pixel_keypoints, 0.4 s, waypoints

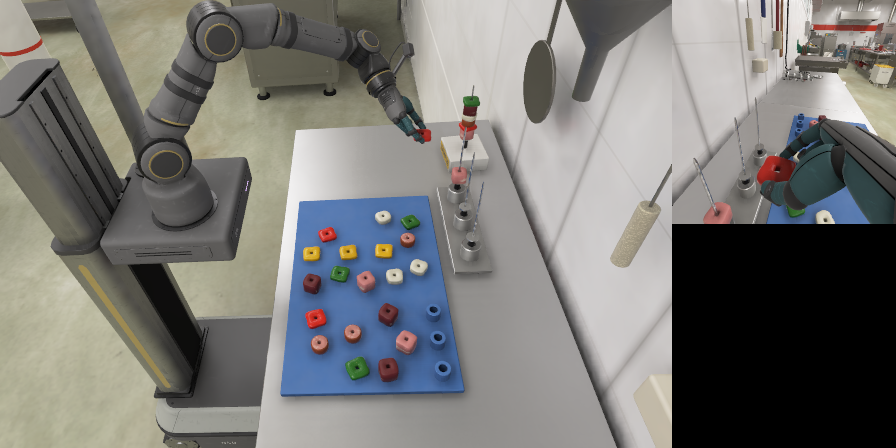R 180 -196 989, 72 57 40, -17 71 -68, 17, tips 14 23 104, 13 66 105, 5 38 53. Base. Camera 794, -7 -70 -71

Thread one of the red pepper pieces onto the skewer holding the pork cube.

R571284465608335471609343480t501508498i501491499m500500501 B500500500
